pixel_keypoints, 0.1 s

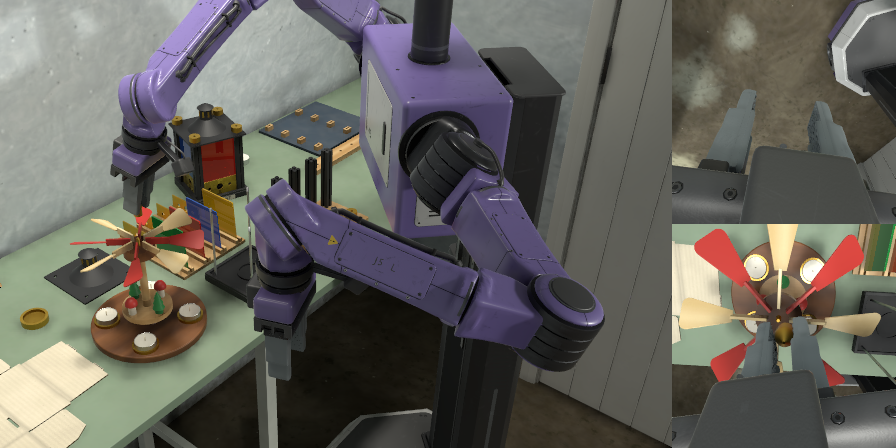R -335 -37 1353, -24 74 63, 42 -50 75, 16. L -63 169 1040, -2 83 55, 29 -52 80, 46. Base. Camera 986, 2 -83 -55

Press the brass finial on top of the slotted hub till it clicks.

R306394501296483504303474495 L449582500 B500500500
